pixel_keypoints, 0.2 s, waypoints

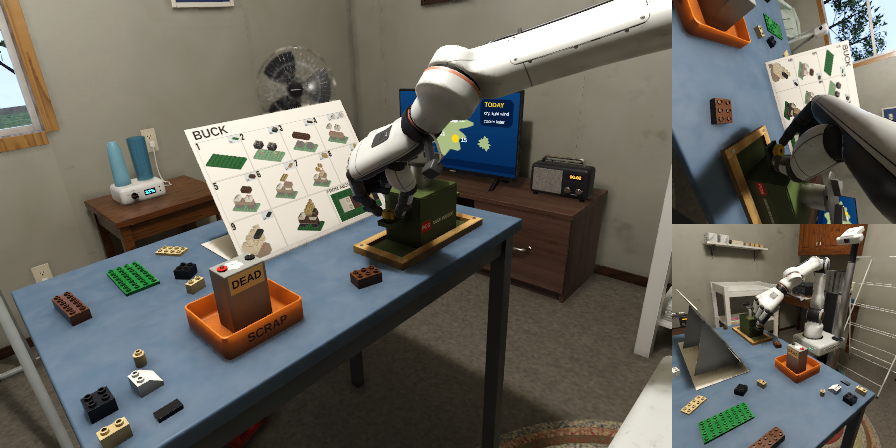R 99 -28 846, 26 62 74, -92 -7 38, 8, tips 20 45 176, 22 88 177, 10 62 97, -14 57 86, -30 57 77. Base. Camera 398, -9 -92 -37

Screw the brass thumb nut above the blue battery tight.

R532409506556477500546476500t503512496i501488496m500500497r500501497l500501498 B500500500
